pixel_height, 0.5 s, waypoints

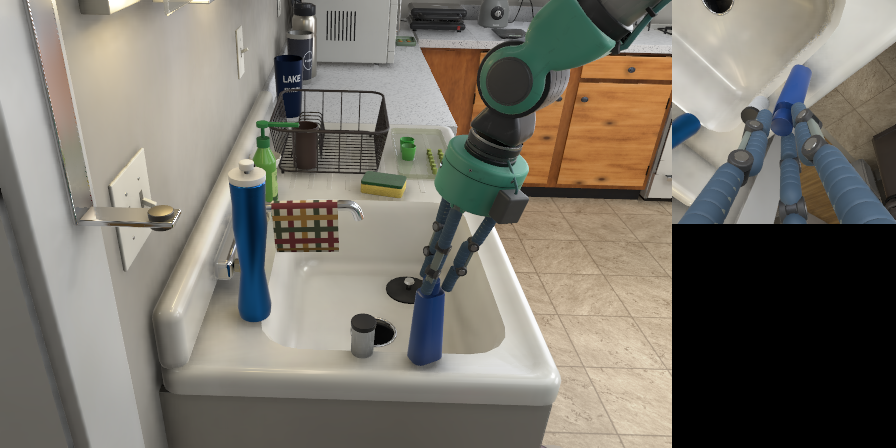R 146 452 670, -22 97 8, 97 22 -7, 25. Camera 603, 1 48 88, 100 -2 0

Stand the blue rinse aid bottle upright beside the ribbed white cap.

R433280145499500500493
